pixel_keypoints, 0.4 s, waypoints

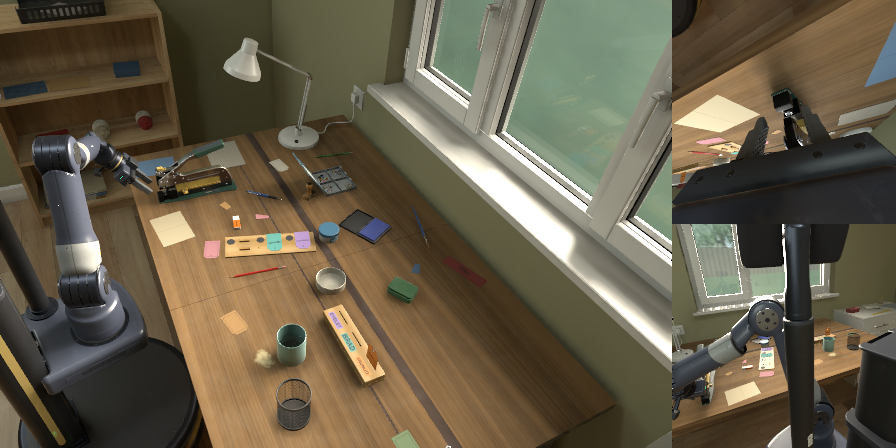R -644 -132 1770, 55 51 66, -27 -64 72, 50. Base. Camera 1929, 5 -75 -66

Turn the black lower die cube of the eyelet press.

R287404513310448503316431505 B500500500
